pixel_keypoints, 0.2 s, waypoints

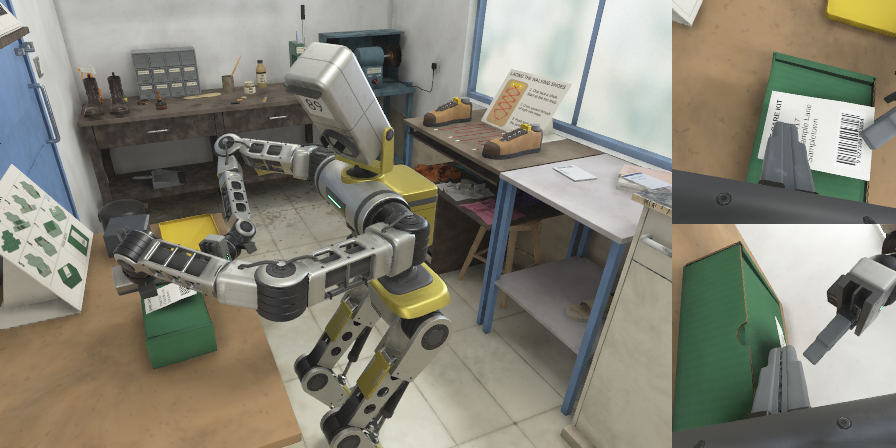R -332 136 1091, -39 53 -75, -14 -84 -52, 0. L -408 148 1030, -22 47 85, 91 -21 35, 0. Base. Camera 1563, -1 -88 -48

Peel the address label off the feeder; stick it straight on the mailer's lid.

R387542501359589500358582503 L309573519323602519310606516
